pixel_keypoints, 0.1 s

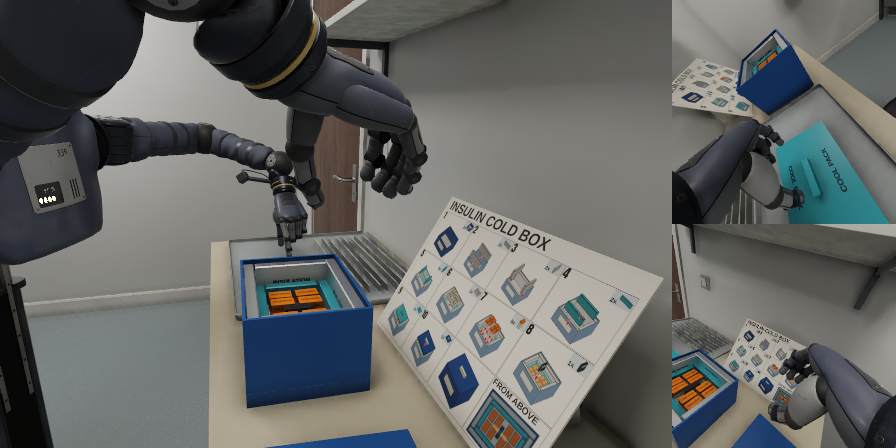R 8 -37 367, 0 72 69, 85 -36 38, 44, tips 15 17 124, 21 76 125, 4 76 125, -13 76 121, -27 79 109. L -130 58 1053, -1 96 27, -35 -26 90, 49, tips 15 -3 124, 14 -90 125, 6 -43 74, -10 -40 66, -22 -39 60. Base. Camera 435, 2 -96 -27

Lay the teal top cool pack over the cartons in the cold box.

R511233499480454501535422497t500500499m500499500r500500500l500500500 L442475517441536516446549516t500499500i500500500m500500500r500500500l500500500 B500500500
